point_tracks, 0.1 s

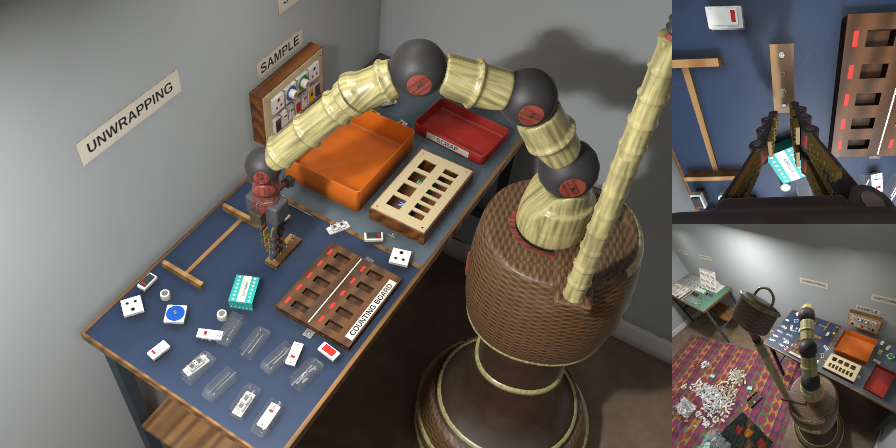R -160 55 1825, 0 66 75, 83 42 -37, 17. Base. Camera 1474, 0 -66 -75
0: (267.0, 212.7, 1.735)
1: (264.3, 242.3, 1.832)
2: (276.3, 248.7, 1.818)
base: (0.000, 0.000, 0.000)

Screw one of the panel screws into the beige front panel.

0: (267.3, 215.1, 1.742)
1: (264.5, 244.4, 1.839)
2: (276.5, 250.8, 1.825)
